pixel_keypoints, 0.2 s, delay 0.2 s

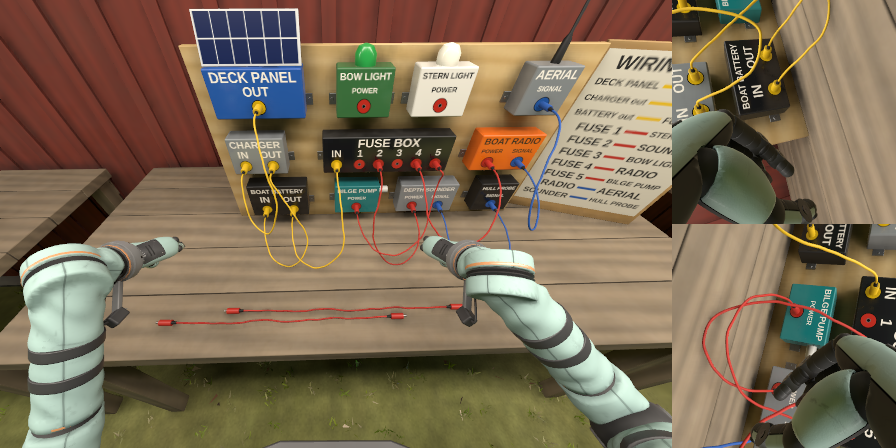R 227 62 522, 49 16 85, -71 -49 50, 14, tips 13 21 104, 13 58 105, 6 36 62. L -364 63 520, -50 16 85, -70 49 -51, 14, tips 13 -21 104, 12 -58 105, 5 -37 62. Base. Head 0 36. Camera 559, 0 -71 -70

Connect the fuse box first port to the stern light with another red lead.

R597539474614552476597536482t501501500i500500500m500500500 L319541475320551483333540477t500500500i500500500m500500500 B409515500 E499499
